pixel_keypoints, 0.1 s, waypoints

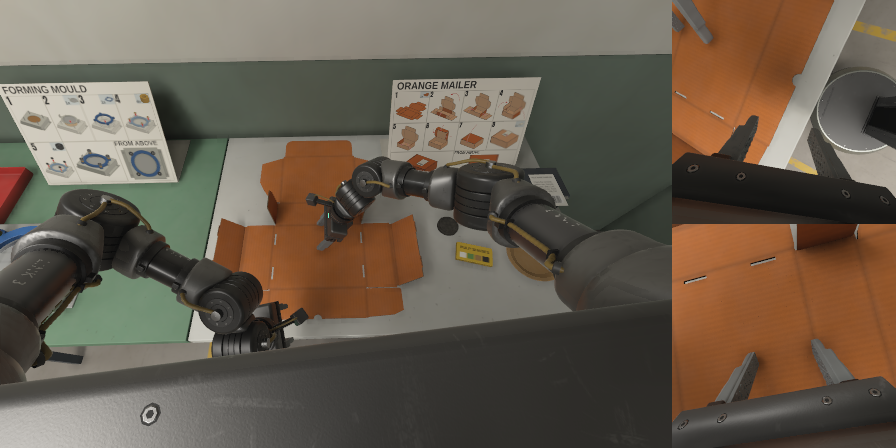R -43 31 873, -43 46 78, -3 -87 50, 70. L -119 233 698, 18 16 97, 21 96 -20, 66. Base. Head -7 60. Camera 791, 0 -50 -87

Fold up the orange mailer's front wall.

R502504489483555488485509494 L438682494458690498457632492 B500500500 E499500
